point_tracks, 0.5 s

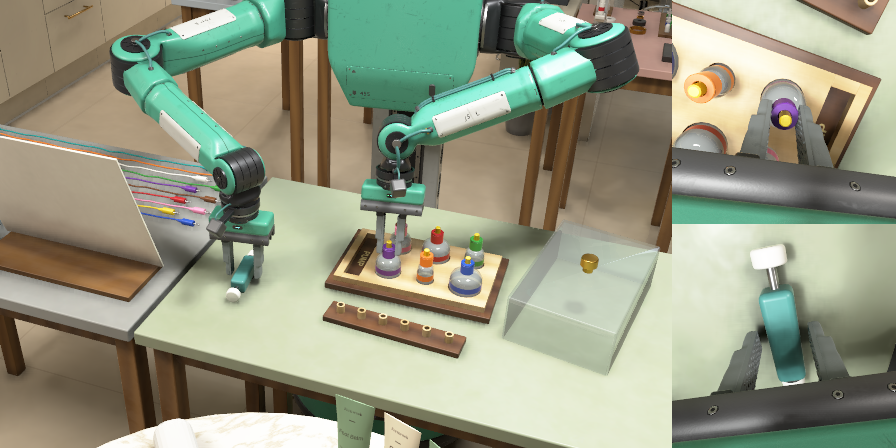R -172 84 1614, -1 85 53, -98 -12 17, 44. L 98 42 1584, -5 94 34, -98 -11 15, 22. Base. Camera 959, 1 -85 -53
0: (240.2, 213.3, 1.551)
1: (259.5, 270.2, 1.609)
2: (227.0, 265.8, 1.620)
10: (393.0, 183.8, 1.543)
11: (376.9, 244.6, 1.588)
12: (399.8, 247.2, 1.581)
base: (0.000, 0.000, 0.000)

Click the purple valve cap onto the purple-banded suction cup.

0: (239.9, 213.6, 1.552)
1: (253.0, 269.6, 1.611)
2: (232.8, 266.9, 1.618)
10: (392.8, 183.4, 1.543)
11: (369.6, 243.4, 1.589)
12: (406.6, 247.6, 1.579)
